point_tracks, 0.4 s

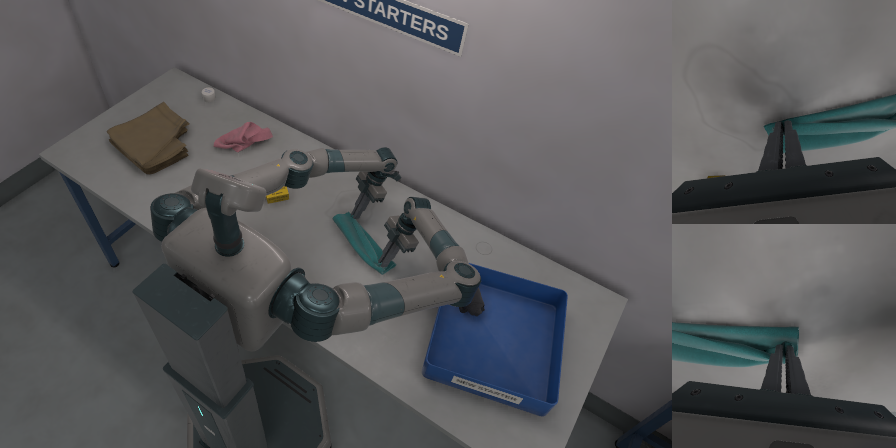R 167 132 1866, -36 70 61, 44 71 -55, 7. L 75 -37 1996, -36 71 61, 45 71 -55, 5. Base. Camera 1565, 2 -63 -78
0: (397.6, 237.3, 1.793)
1: (380.9, 258.1, 1.873)
2: (384.7, 263.8, 1.858)
10: (367.9, 189.2, 1.923)
11: (356.6, 215.5, 1.990)
12: (353.5, 210.8, 2.003)
base: (0.000, 0.000, 0.000)

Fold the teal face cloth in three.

0: (397.5, 237.6, 1.793)
1: (381.1, 258.7, 1.873)
2: (384.5, 263.8, 1.860)
10: (367.5, 189.2, 1.923)
11: (356.4, 215.5, 1.989)
12: (353.1, 210.6, 2.003)
